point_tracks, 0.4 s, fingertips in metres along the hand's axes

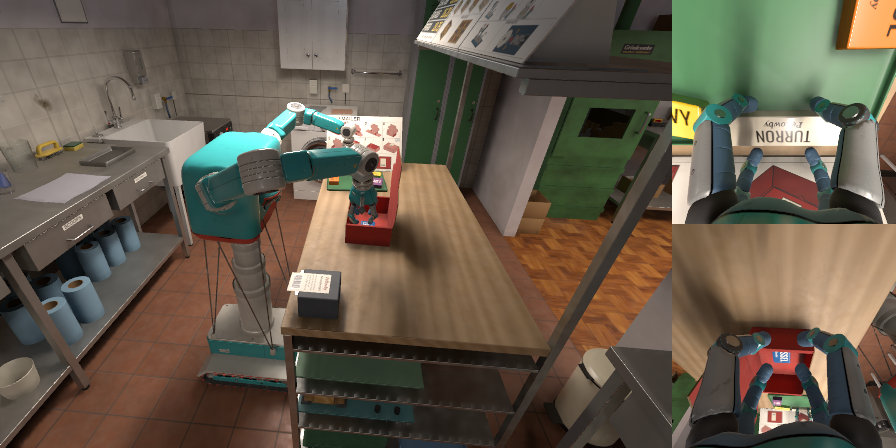R 88 -25 1027, 8 70 71, -63 -52 58, 43, tips 0 -28 124, 28 0 123, 0 28 123, -28 0 123. L 59 -291 1752, -2 85 52, -71 35 -61, 78, tips 0 45 123, 45 0 123, 0 -46 123, -46 0 123. Base. Camera 688, 3 -85 -52
0: (361.9, 185.6, 0.942)
1: (369.4, 220.2, 1.009)
2: (356.0, 210.3, 1.045)
3 thumb: (0.000, -0.028, 0.124)
4 index: (0.028, 0.000, 0.123)
5 middle: (0.000, 0.028, 0.123)
6 ring: (-0.028, 0.000, 0.123)
10: (346.8, 147.7, 1.690)
11: (339.6, 171.6, 1.722)
12: (352.0, 167.1, 1.782)
13 thumb: (0.000, 0.045, 0.123)
14 index: (0.045, 0.000, 0.123)
15 middle: (0.000, -0.046, 0.123)
16 ring: (-0.046, 0.000, 0.123)
base: (0.000, 0.000, 0.000)

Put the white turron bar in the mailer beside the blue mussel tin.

4 index: (0.029, 0.000, 0.123)
5 middle: (0.000, 0.028, 0.124)
6 ring: (-0.028, 0.000, 0.124)
10: (346.9, 148.4, 1.682)
11: (339.6, 172.4, 1.715)
12: (352.0, 167.8, 1.774)
15 middle: (0.000, -0.045, 0.123)
16 ring: (-0.045, 0.000, 0.123)
